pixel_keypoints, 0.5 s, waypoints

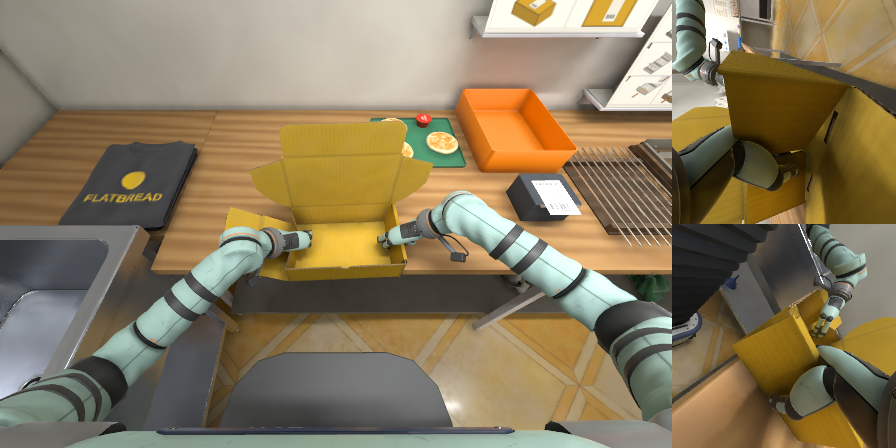R 146 54 675, -1 34 94, -100 4 -3, 12, tips 12 29 103, 17 54 104, 3 55 104. L -93 34 681, -8 -11 99, -99 9 -7, 0, tips 15 -34 103, 18 -43 106, 3 -41 104. Base. Head 0 52. Camera 1426, 0 -57 -82

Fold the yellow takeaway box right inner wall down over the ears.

R570501481562524485553525485t505533482i499479491m501490497 L459538517459522513467521513t503468480i497526485m502510493
